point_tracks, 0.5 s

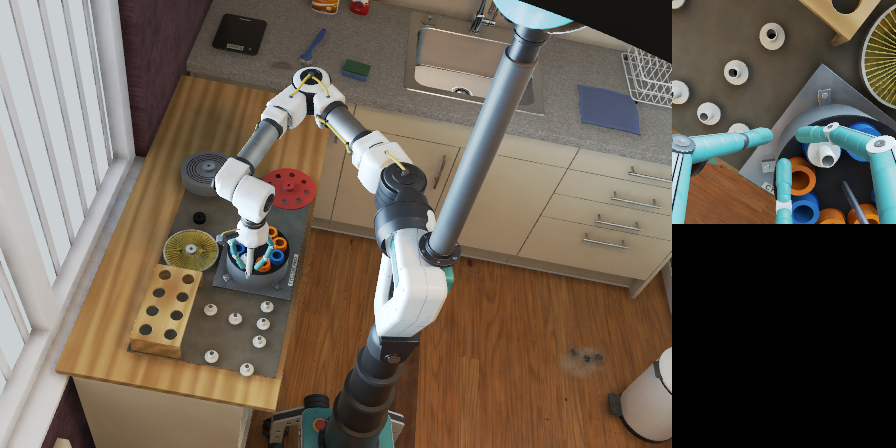R -226 118 1801, -14 62 77, 1 -78 63, 27, tips 0 -20 199, 18 10 200, -18 10 200. Base. Camera 1610, 14 -62 -77
0: (250.8, 240.5, 1.708)
1: (247.8, 275.5, 1.786)
2: (249.5, 260.7, 1.816)
3: (0.000, -0.020, 0.199)
4: (0.018, 0.010, 0.200)
5: (-0.018, 0.010, 0.200)
base: (0.000, 0.000, 0.000)

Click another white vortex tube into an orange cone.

0: (270.1, 268.9, 1.722)
1: (266.3, 302.5, 1.800)
2: (267.6, 287.5, 1.829)
3: (0.000, -0.019, 0.199)
4: (0.017, 0.010, 0.200)
5: (-0.018, 0.010, 0.199)
